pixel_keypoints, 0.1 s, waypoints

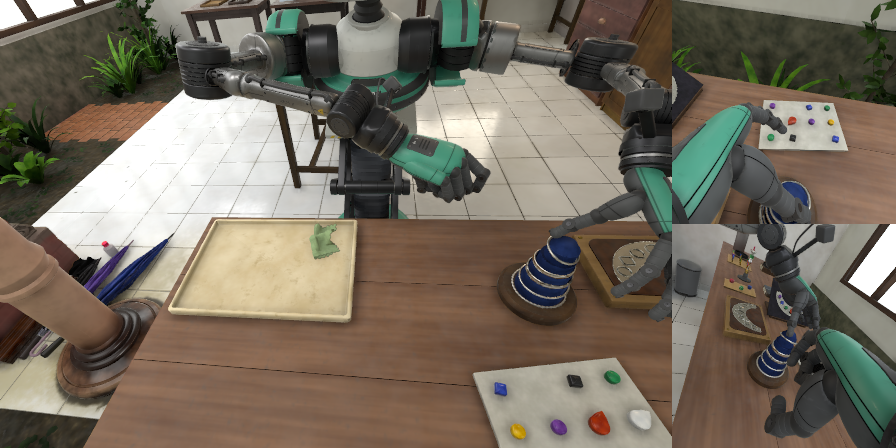R 199 -51 525, 46 63 63, 77 8 -64, 25, tips 17 19 106, 16 75 108, 7 43 74, -10 40 66, -22 39 60. L 355 52 426, -54 71 46, -35 -68 64, 96, tips 12 13 122, 21 -92 126, 4 -131 118, -15 -133 108, -36 -120 90. Base. Camera 515, -9 -71 -70

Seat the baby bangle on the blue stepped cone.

R597368500601453503631454497t500500500i500500500m500500500r500500500l500500500 L841461508719514504789606512t500501500i500500500r500500500l501501501 B500500500
